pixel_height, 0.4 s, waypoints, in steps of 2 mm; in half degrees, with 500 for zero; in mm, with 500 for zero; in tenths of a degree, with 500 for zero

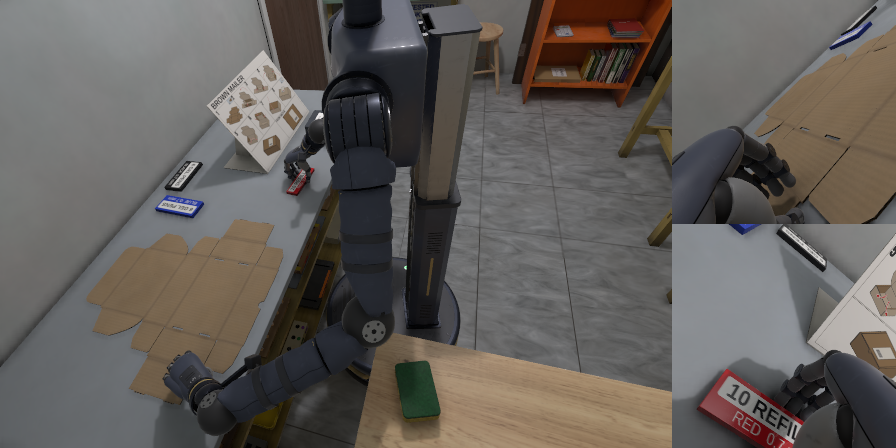R -222 807 974, 0 100 0, -92 0 38, 40, tips 15 16 124, 20 71 125, 4 71 126, -13 70 122, -28 67 109. L -415 801 314, -34 90 28, 68 43 -58, 19, tips 15 -30 124, 21 -65 126, 4 -64 125, -12 -66 122, -28 -68 109. Base. Camera 1583, -9 73 68, 99 12 0

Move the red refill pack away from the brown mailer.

R298177388501499500516t500496500i500511500m500511500r500512500l501514500 L199372386500499498523t497523503i500500500m500500500l500500500 B500500500
